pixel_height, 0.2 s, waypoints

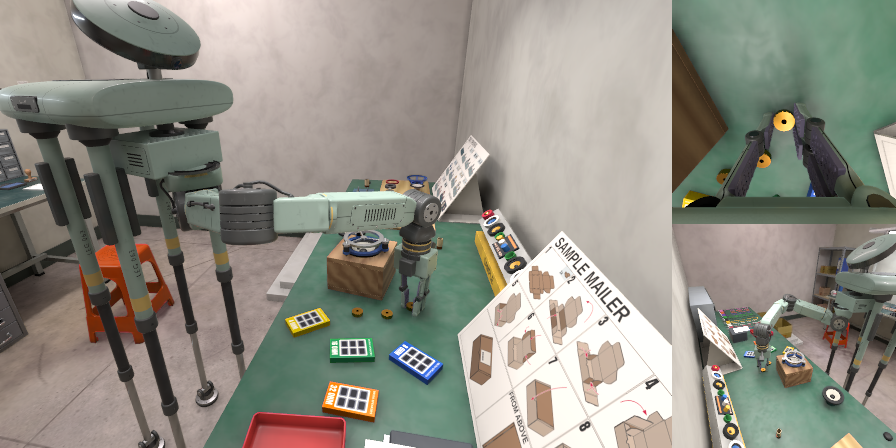R 175 511 699, 1 100 0, 77 0 -63, 24. Base. Camera 533, -1 40 92, 100 2 0

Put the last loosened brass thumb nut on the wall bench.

R411302022500500500494
